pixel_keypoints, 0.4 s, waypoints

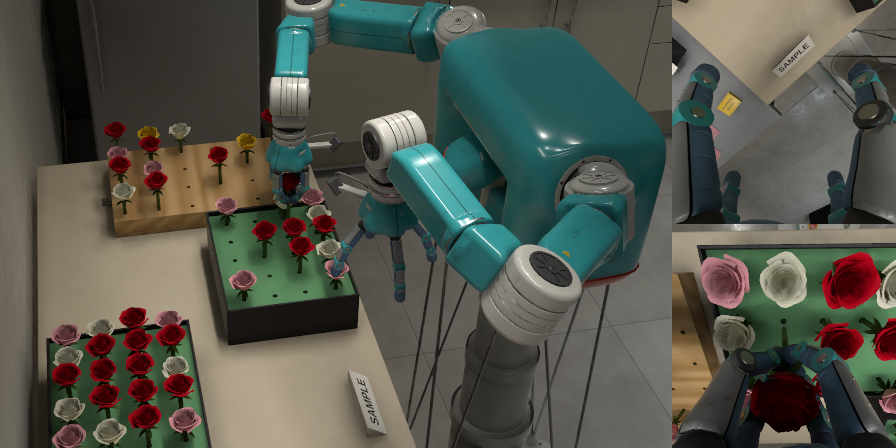R -89 -53 1925, -4 80 60, -54 49 -68, 2, tips 0 -6 123, 8 0 123, 0 9 123, -6 0 124. L 71 56 1499, -3 79 61, -26 -59 76, 126, tips 0 73 123, 73 0 123, 0 -73 123, -73 0 123. Base. Camera 1259, 3 -79 -61

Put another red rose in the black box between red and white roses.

R453391508454467507450473509t500508495i486501492m500485492r514501492 L552457500
